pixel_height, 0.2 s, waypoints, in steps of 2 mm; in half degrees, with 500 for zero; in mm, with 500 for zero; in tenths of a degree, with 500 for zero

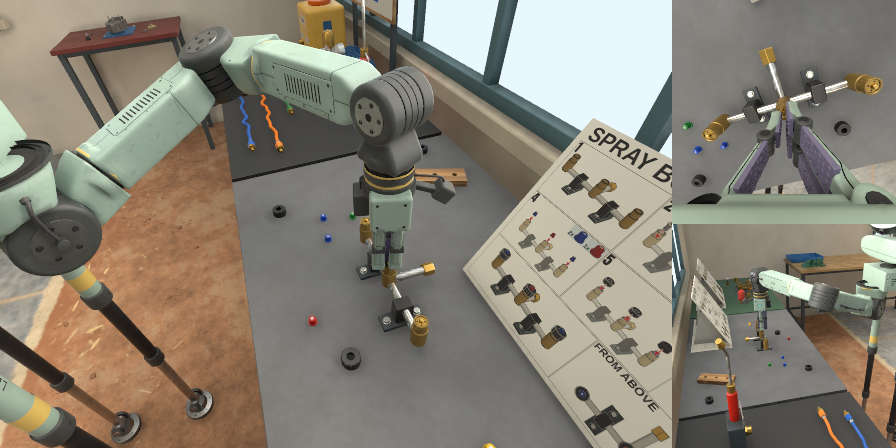R 47 418 370, 0 100 0, -3 0 -100, 5. Base. Camera 1313, -5 68 73, 100 8 0

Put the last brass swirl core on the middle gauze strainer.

R385256448500500499495 B500500500
